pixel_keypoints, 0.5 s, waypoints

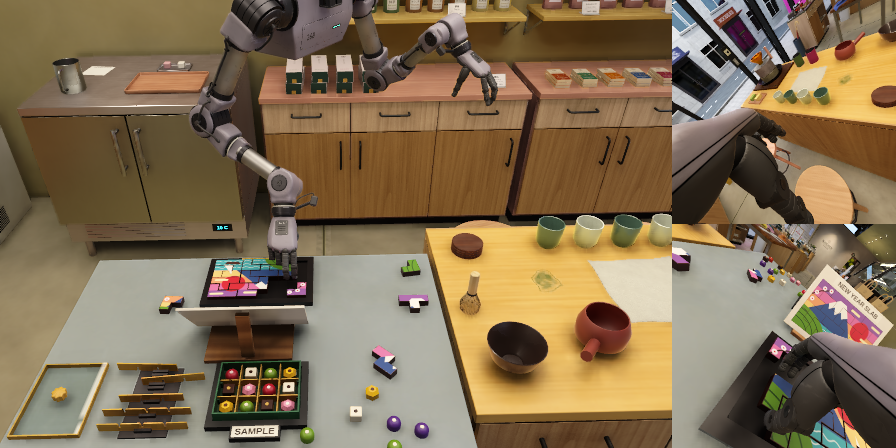R -120 114 1444, 1 82 57, 2 57 -82, 55, tips 15 11 124, 24 82 125, 5 82 125, -11 40 65, -27 38 59. L 429 -401 1693, 1 82 57, -82 -32 47, 96, tips 15 12 123, 26 -105 124, 5 -106 125, -16 -106 122, -40 -102 103. Base. Camera 953, -1 -82 -57

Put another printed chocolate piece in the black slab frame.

R492499495484541495501566497t500500500i500500500m500501500r500500500l500500500 B500500500
